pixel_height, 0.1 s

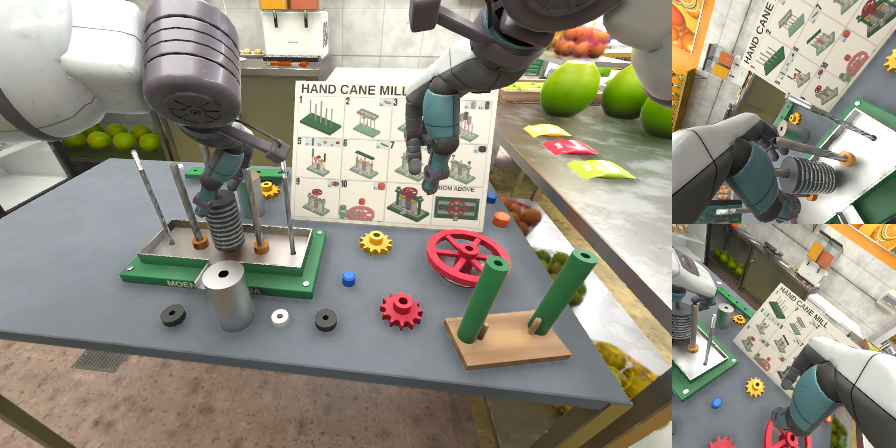R 122 183 377, 0 100 0, -13 1 99, 18, tips 22 31 153, 23 85 155, 8 54 93. L -201 249 433, -46 88 7, -12 1 -99, 67, tips 21 -14 153, 34 -102 155, 9 -102 154. Base. Head 7 36. Camera 397, 0 59 81, 100 0 0

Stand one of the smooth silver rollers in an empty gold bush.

R423170214500500500501t500500500i500500500m500500500 L210165194500500495504t500502500i500498500m500498501 B500500500 E501500
